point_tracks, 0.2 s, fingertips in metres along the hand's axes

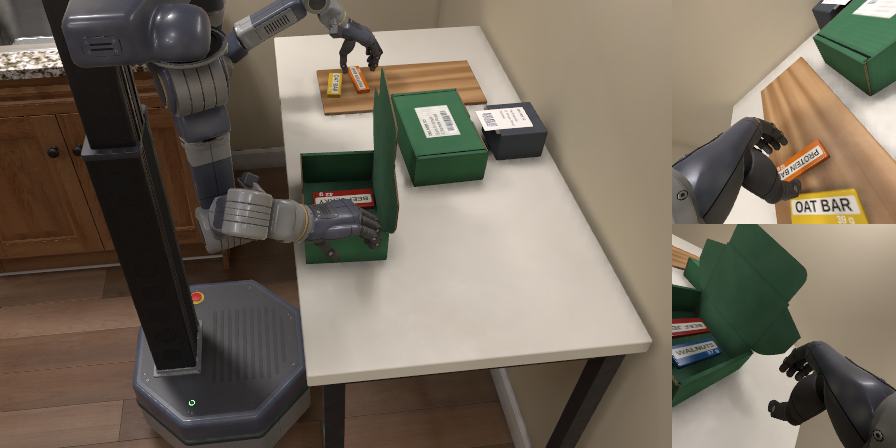R 23 34 1124, 30 57 76, 84 -54 7, 45, tips 15 17 125, 21 76 125, 4 77 126, -13 77 122, -28 80 109. L 59 -407 1701, -2 66 75, -97 16 -17, 55, tips 15 -12 124, 21 -82 125, 4 -83 125, -13 -83 122, -27 -83 109. Base. Camera 973, 0 -71 -71
0: (326.3, 200.9, 1.033)
1: (332.3, 253.1, 1.122)
2: (364.0, 232.6, 1.126)
3 thumb: (0.015, 0.017, 0.125)
4 index: (0.021, 0.076, 0.125)
5 middle: (0.004, 0.077, 0.126)
6 ring: (-0.013, 0.077, 0.122)
7 little: (-0.028, 0.080, 0.109)
10: (360.0, 25.0, 1.612)
11: (343.7, 67.9, 1.695)
12: (371.7, 64.4, 1.708)
13 thumb: (0.015, -0.012, 0.124)
14 index: (0.021, -0.082, 0.125)
15 middle: (0.004, -0.083, 0.125)
16 ring: (-0.013, -0.083, 0.122)
17 little: (-0.027, -0.083, 0.109)
base: (0.000, 0.000, 0.000)

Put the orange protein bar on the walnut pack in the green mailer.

0: (326.4, 201.0, 1.033)
1: (332.2, 253.2, 1.122)
2: (364.2, 232.6, 1.126)
4 index: (0.022, 0.077, 0.126)
6 ring: (-0.013, 0.078, 0.121)
10: (360.2, 33.1, 1.627)
11: (345.3, 74.9, 1.711)
12: (370.3, 71.8, 1.722)
13 thumb: (0.015, -0.021, 0.124)
14 index: (0.021, -0.078, 0.125)
15 middle: (0.004, -0.080, 0.125)
16 ring: (-0.013, -0.081, 0.122)
17 little: (-0.027, -0.082, 0.109)
